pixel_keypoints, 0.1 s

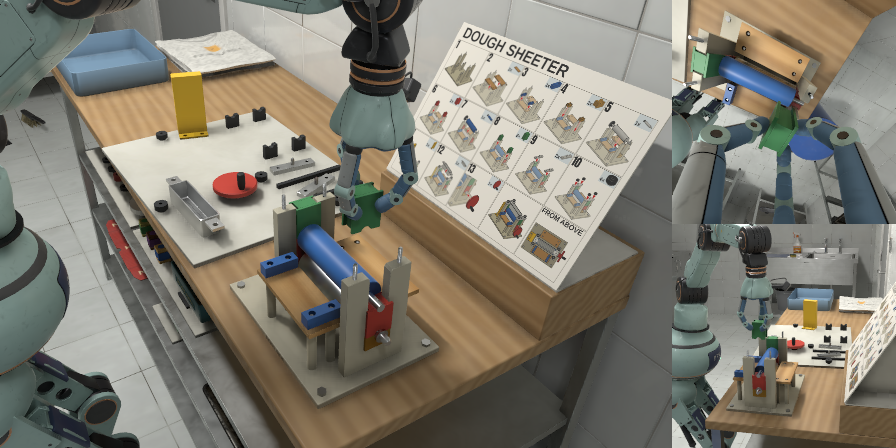R 36 -29 743, -5 81 58, 46 54 -71, 30, tips 0 -27 147, 17 10 146, -19 11 146. Base. Camera 660, 2 -83 -56

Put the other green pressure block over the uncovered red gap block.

R552362490535484483550506497t500509497i500496499m505492497 B500500500
